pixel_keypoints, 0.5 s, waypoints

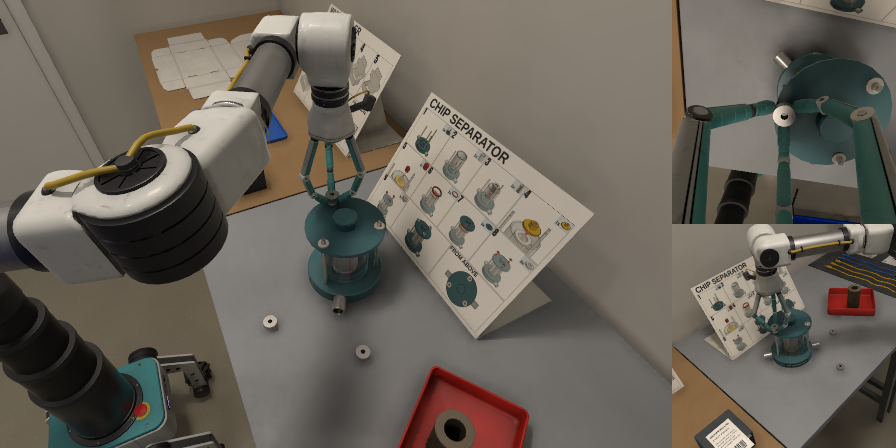R -7 -58 797, 1 70 72, 10 71 -69, 24, tips 0 -18 199, 16 9 199, -16 9 199. Base. Camera 705, -1 -70 -72

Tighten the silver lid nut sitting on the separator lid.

R494378499486444500505466499t500492500i506504500m494504500 B500500500
